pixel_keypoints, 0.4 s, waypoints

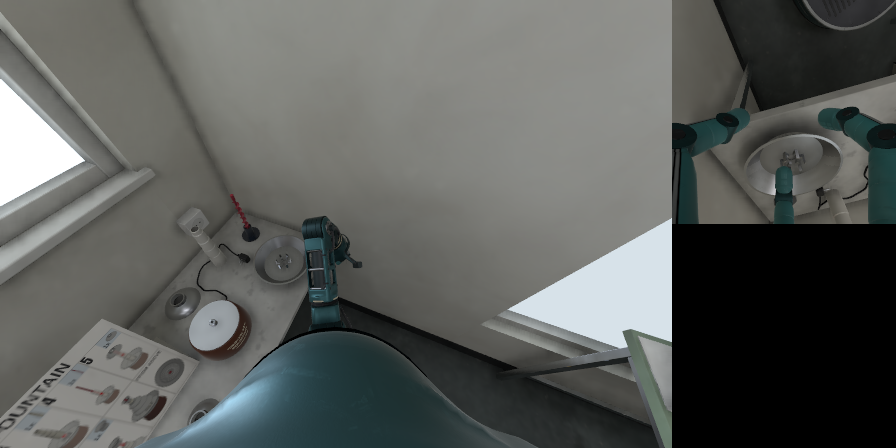R -32 142 775, -21 61 76, -90 19 -40, 73, tips 0 -45 152, 39 22 153, -39 22 153. Base. Head 0 51. Camera 838, 0 -63 -78

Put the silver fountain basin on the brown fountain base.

R462513556473531558451556539t500500500i500501500m500501500 B500500500
